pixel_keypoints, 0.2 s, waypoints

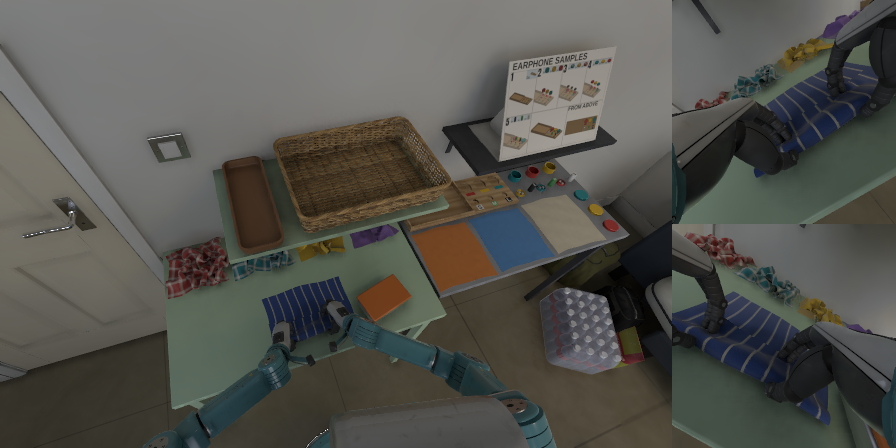R -27 322 1094, -32 56 76, -32 -82 47, 46, tips 16 19 124, 21 78 125, 4 81 125. L -140 364 1057, 17 45 88, 32 82 -48, 21, tips 16 -32 122, 21 -65 124, 4 -71 125. Base. Camera 1095, 6 -58 -81

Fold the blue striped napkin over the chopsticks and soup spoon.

R503624501495662498488627503t499490500i500505500m500501501 L443660500457680498454658502t500503501i500499501m500503500
